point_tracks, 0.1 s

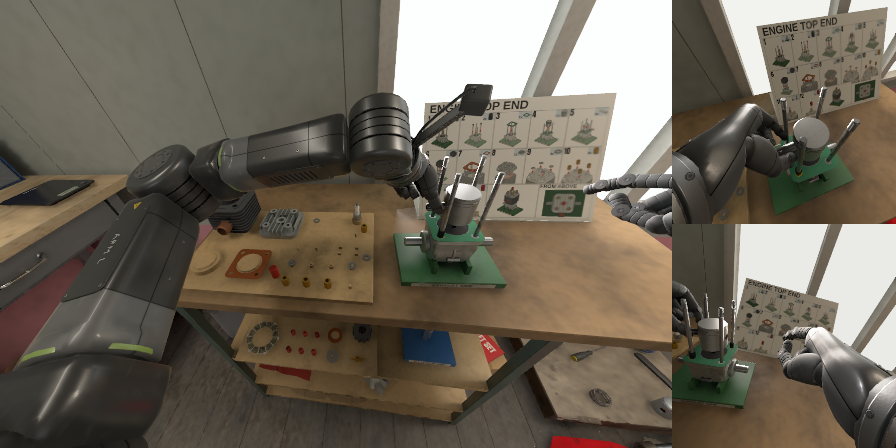R 376 8 308, -25 35 90, 27 -87 42, 0, tips 33 78 94, 29 110 121, 5 40 64, -10 38 59, -22 37 55. L 187 -40 418, 59 66 47, -11 64 -76, 12, tips 15 -28 124, 15 -67 125, 6 -43 74, -10 -41 65, -21 -39 59. Base. Head 25 30. Camera 410, -8 -77 -64
0: (789.7, 184.2, 0.200)
1: (609.8, 235.0, 0.304)
2: (606.4, 222.3, 0.312)
3: (0.033, 0.078, 0.094)
4: (0.029, 0.110, 0.121)
5: (0.005, 0.040, 0.064)
6: (-0.010, 0.038, 0.059)
7: (-0.022, 0.037, 0.055)
10: (406.7, 149.1, 0.362)
11: (437.1, 206.3, 0.406)
12: (433.0, 196.6, 0.430)
13: (0.015, -0.028, 0.124)
14: (0.015, -0.067, 0.125)
15: (0.006, -0.043, 0.074)
16: (-0.010, -0.041, 0.065)
17: (-0.021, -0.039, 0.059)
base: (0.000, 0.000, 0.000)
head: (0.436, 0.525)

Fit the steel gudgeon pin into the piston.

0: (789.7, 184.0, 0.200)
1: (609.9, 235.0, 0.304)
2: (606.4, 222.2, 0.312)
3: (0.032, 0.078, 0.094)
6: (-0.010, 0.037, 0.059)
10: (393.6, 149.7, 0.364)
11: (425.2, 206.6, 0.408)
12: (421.9, 196.9, 0.433)
14: (0.015, -0.066, 0.125)
15: (0.006, -0.044, 0.074)
16: (-0.010, -0.040, 0.066)
17: (-0.022, -0.039, 0.059)
base: (0.000, 0.000, 0.001)
head: (0.434, 0.525)
